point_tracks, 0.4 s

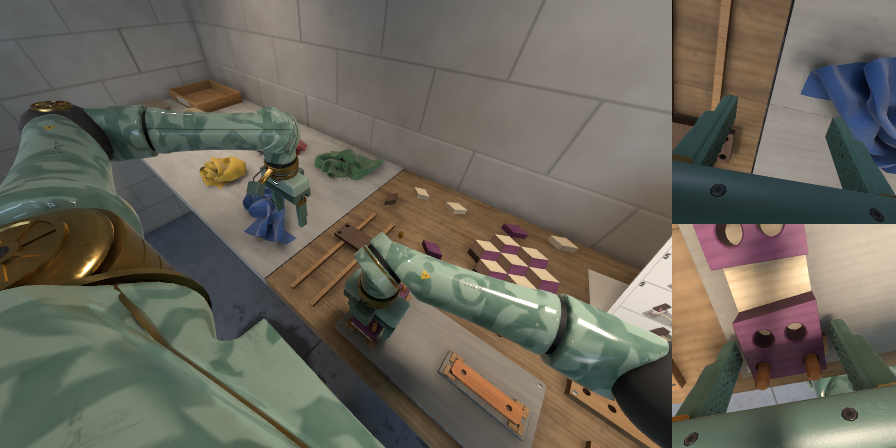R 70 203 505, -1 70 72, 74 48 -46, 74. L -113 -26 595, -1 70 72, -75 -47 45, 74. Base. Camera 553, 0 -69 -72
0: (375.8, 291.3, 0.419)
1: (351.2, 304.9, 0.526)
2: (387.2, 334.8, 0.483)
10: (282.4, 171.4, 0.509)
11: (277.4, 204.2, 0.617)
12: (302.9, 221.5, 0.574)
base: (0.000, 0.000, 0.000)

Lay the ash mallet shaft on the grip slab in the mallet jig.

0: (384.8, 271.9, 0.377)
1: (355.6, 291.4, 0.484)
2: (396.4, 321.4, 0.443)
